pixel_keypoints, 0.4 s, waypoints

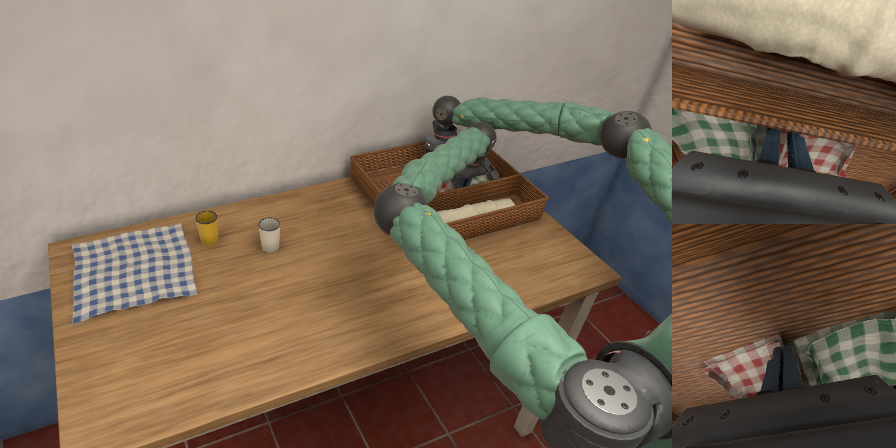R 342 -168 1789, 2 86 52, 92 -21 32, 2. L 385 -105 1714, -11 66 74, -92 21 -33, 11. Base. Camera 1019, 4 -78 -63

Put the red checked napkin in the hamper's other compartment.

R609369501601422500610419502 L635404501617449499629445502 B500500500
